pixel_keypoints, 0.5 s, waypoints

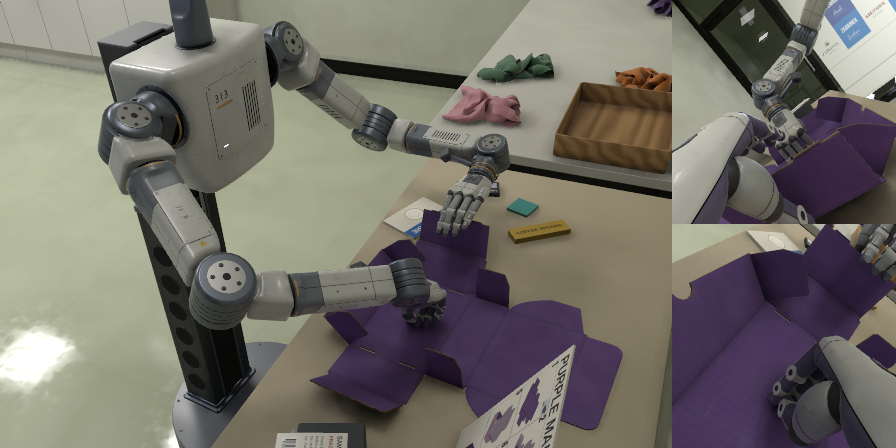R 157 195 1362, 0 79 61, 46 -54 70, 0, tips 14 46 114, 22 42 123, 4 44 122, -12 48 120, -28 53 109. L 246 15 1440, -26 96 3, 45 9 89, 89, tips 15 2 126, 21 -101 126, 4 -103 125, -13 -100 121, -28 -100 105. Base. Camera 964, -7 -82 -57

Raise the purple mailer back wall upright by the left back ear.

R579588508571658506575646509t496488504i505509504m498508504r500503502l500501500 L645402448645479464629493479t500493499i500511500m500516500r500515500l500508504 B500500500
